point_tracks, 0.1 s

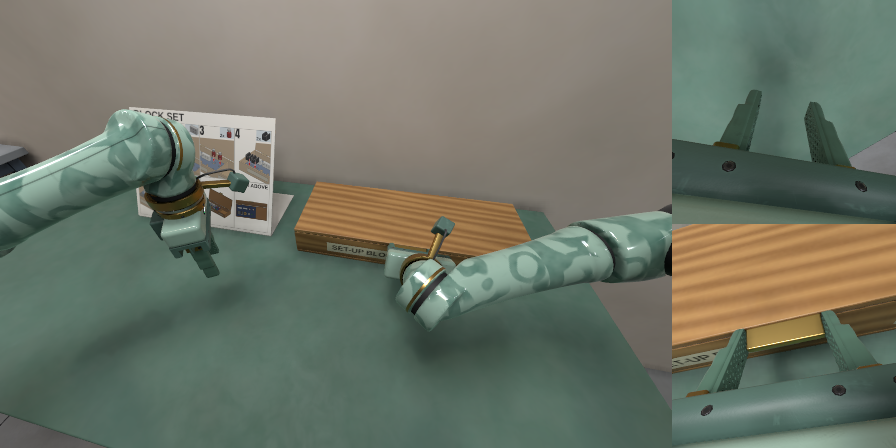R 161 60 527, 17 -16 97, 98 15 -14, 70. L -223 63 435, 0 74 68, 35 63 -69, 43. Base. Head 0 43. Camera 1341, 0 -73 -68
0: (418.5, 270.1, 0.411)
1: (388.4, 247.2, 0.534)
2: (430.8, 254.2, 0.521)
10: (181.9, 205.3, 0.354)
11: (210.1, 271.7, 0.413)
12: (210.4, 245.8, 0.457)
base: (0.000, 0.000, 0.000)
head: (-0.002, 0.750)

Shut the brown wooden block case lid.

0: (418.3, 270.1, 0.413)
1: (382.0, 245.9, 0.538)
2: (435.8, 254.8, 0.523)
10: (182.4, 205.1, 0.355)
11: (210.4, 271.4, 0.414)
12: (210.6, 245.6, 0.458)
head: (0.000, 0.750)
